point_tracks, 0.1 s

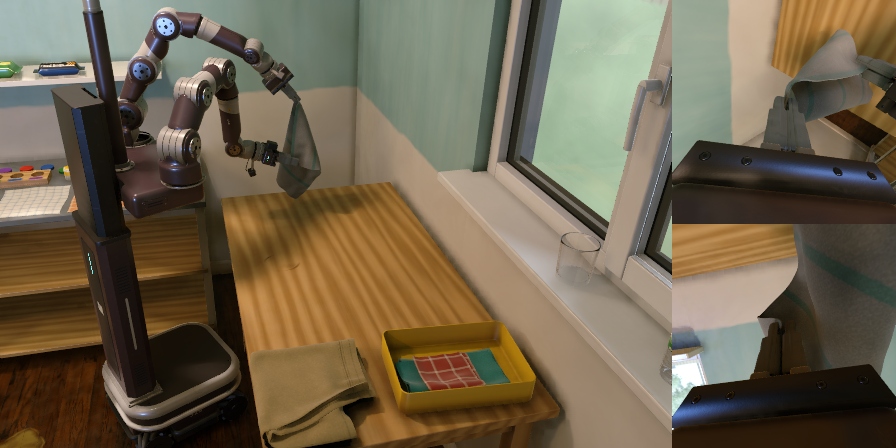R -149 -226 2149, 91 19 37, -25 -46 85, 6. L -140 -435 2077, 58 55 60, -74 66 11, 3. Base. Camera 1074, 1 -87 -49
0: (261.4, 151.8, 2.104)
1: (294.1, 161.2, 2.138)
2: (292.7, 158.5, 2.161)
10: (272.3, 72.9, 2.005)
11: (292.2, 99.5, 2.079)
12: (297.0, 95.0, 2.076)
base: (0.000, 0.000, 0.000)

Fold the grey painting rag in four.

0: (261.4, 151.8, 2.105)
1: (294.1, 161.2, 2.138)
2: (292.7, 158.5, 2.161)
10: (272.3, 72.9, 2.005)
11: (292.0, 99.6, 2.079)
12: (297.1, 94.8, 2.076)
